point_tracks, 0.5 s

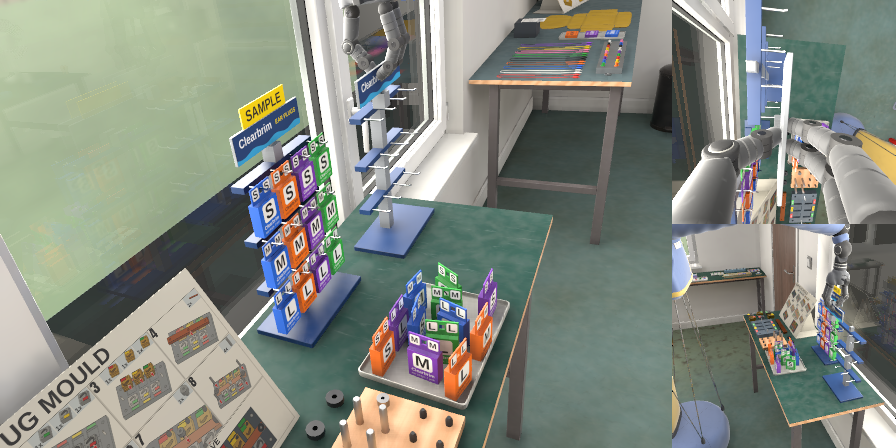R 81 -297 1019, 19 87 46, 87 6 -48, 1, tips 0 -13 176, 15 10 178, -15 10 178. Base. Camera 692, -13 -86 -50
0: (367.5, -0.1, 0.964)
1: (373.0, 67.1, 1.024)
2: (382.9, 66.3, 1.014)
3: (0.000, -0.013, 0.176)
4: (0.015, 0.010, 0.178)
5: (-0.015, 0.010, 0.178)
base: (0.000, 0.000, 0.000)

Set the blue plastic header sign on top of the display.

0: (361.1, -17.2, 1.042)
1: (366.7, 46.1, 1.103)
2: (375.6, 45.2, 1.094)
3: (0.000, 0.000, 0.170)
4: (0.015, 0.000, 0.173)
5: (-0.015, 0.000, 0.173)
